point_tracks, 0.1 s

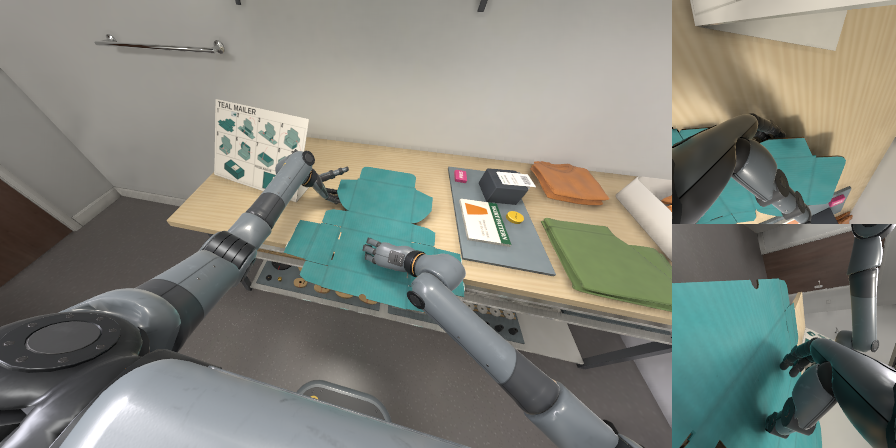R 145 95 698, 6 -5 100, -97 -22 5, 66, tips 14 7 124, 27 89 125, 6 89 125, -16 89 121. L 29 -155 831, 94 -22 25, 5 -65 -76, 95, tips 17 8 123, 29 -104 123, 6 -102 125, -18 -104 121. Base. Camera 1409, 0 -66 -76
0: (388.3, 261.8, 0.578)
1: (395.2, 256.5, 0.696)
2: (368.1, 250.2, 0.700)
3: (0.014, 0.007, 0.124)
4: (0.027, 0.089, 0.125)
5: (0.006, 0.089, 0.125)
6: (-0.016, 0.089, 0.121)
10: (311.3, 186.9, 0.801)
11: (344.0, 168.3, 0.788)
12: (341.5, 192.9, 0.875)
13: (0.017, 0.008, 0.123)
14: (0.029, -0.104, 0.123)
15: (0.006, -0.102, 0.125)
16: (-0.018, -0.104, 0.121)
base: (0.000, 0.000, 0.000)

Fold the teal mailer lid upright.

0: (388.2, 263.3, 0.589)
1: (396.0, 258.8, 0.706)
2: (367.7, 252.3, 0.712)
3: (0.019, 0.001, 0.124)
6: (-0.017, 0.089, 0.121)
10: (311.5, 186.7, 0.803)
11: (344.1, 168.2, 0.790)
12: (341.6, 192.7, 0.876)
13: (0.017, 0.009, 0.123)
14: (0.029, -0.102, 0.124)
16: (-0.018, -0.102, 0.122)
